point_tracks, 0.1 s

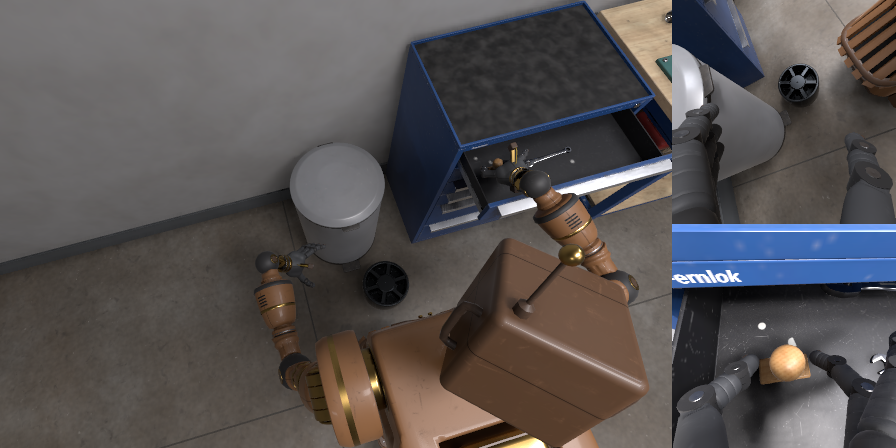R 529 -193 1229, -6 -36 93, 96 -27 -4, 53, tips 0 -36 145, 23 101 130, 0 35 147, -23 101 130. L -79 153 1376, 61 12 78, -15 99 -3, 126, tips 0 75 145, 23 -74 147, 0 -74 147, -23 -74 147. Camera 1975, -3 -36 -93
0: (512.7, 173.4, 1.118)
1: (483.6, 167.8, 1.231)
2: (505.0, 161.7, 1.228)
3: (0.000, -0.036, 0.145)
4: (0.023, 0.101, 0.130)
5: (0.000, 0.035, 0.147)
6: (-0.023, 0.101, 0.130)
10: (290.9, 263.1, 1.282)
11: (310.7, 283.7, 1.374)
12: (316.6, 244.6, 1.379)
13: (0.000, 0.075, 0.145)
14: (0.023, -0.074, 0.147)
15: (0.000, -0.074, 0.147)
16: (-0.023, -0.074, 0.147)

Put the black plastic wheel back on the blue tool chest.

0: (514.3, 171.4, 1.107)
1: (484.7, 166.0, 1.220)
2: (506.5, 159.8, 1.217)
4: (0.023, 0.102, 0.130)
5: (0.000, 0.034, 0.146)
6: (-0.023, 0.102, 0.130)
10: (290.9, 263.1, 1.282)
11: (310.7, 283.7, 1.374)
12: (316.6, 244.7, 1.379)
13: (0.000, 0.076, 0.145)
